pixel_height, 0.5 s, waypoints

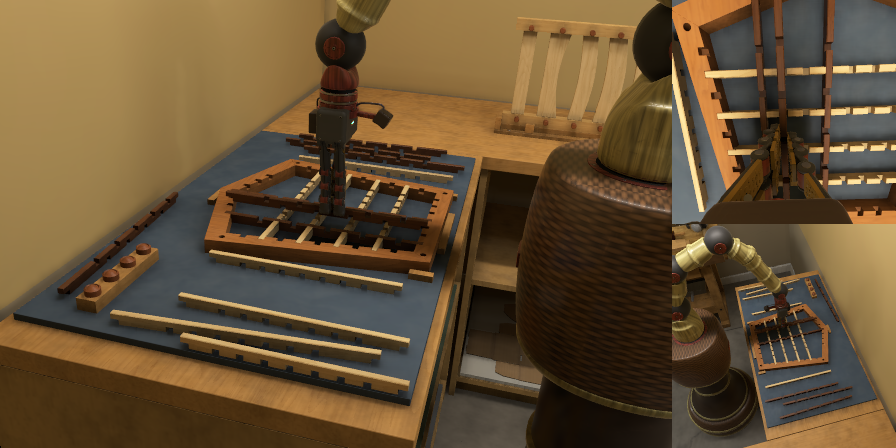R 17 461 1077, 0 100 -1, 27 0 96, 9. Base. Camera 537, 2 42 91, 100 -4 0

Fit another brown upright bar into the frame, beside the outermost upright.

R333201075499500500491 B500500500
